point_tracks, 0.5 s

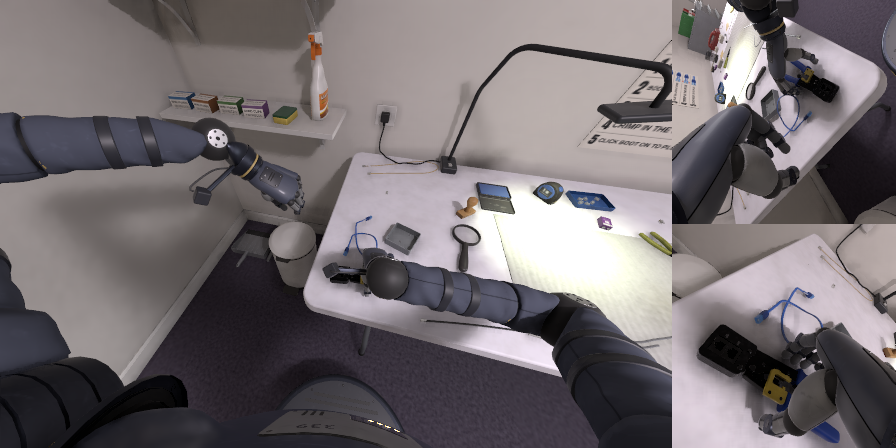R 85 142 609, 0 66 75, 11 -75 65, 75, tips 15 2 124, 21 92 125, 4 92 125, -12 93 122, -28 93 108. L -116 -38 564, 7 36 93, -93 -30 19, 8, tips 15 -30 124, 15 -64 126, 7 -44 74, -10 -40 66, -21 -39 59. Base. Head 9 49. Camera 1313, 0 -66 -75
0: (371.7, 250.4, 0.518)
1: (365.9, 292.0, 0.578)
2: (366.4, 260.4, 0.640)
3: (0.015, 0.002, 0.124)
4: (0.021, 0.092, 0.125)
5: (0.004, 0.092, 0.125)
6: (-0.012, 0.093, 0.122)
7: (-0.028, 0.093, 0.108)
10: (273.4, 182.9, 0.452)
11: (284.0, 206.4, 0.567)
12: (294.1, 209.6, 0.561)
13: (0.015, -0.030, 0.124)
14: (0.015, -0.064, 0.126)
15: (0.007, -0.044, 0.074)
16: (-0.010, -0.040, 0.066)
17: (-0.021, -0.039, 0.059)
base: (0.000, 0.000, 0.000)
head: (0.152, 0.852)

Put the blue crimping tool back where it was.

0: (371.6, 250.6, 0.518)
1: (365.9, 289.8, 0.582)
2: (366.3, 262.5, 0.636)
3: (0.015, 0.009, 0.124)
4: (0.021, 0.085, 0.125)
5: (0.004, 0.085, 0.125)
6: (-0.012, 0.088, 0.122)
7: (-0.028, 0.085, 0.109)
10: (273.4, 182.9, 0.452)
11: (284.1, 206.4, 0.567)
12: (294.1, 209.6, 0.561)
14: (0.015, -0.063, 0.126)
head: (0.153, 0.851)
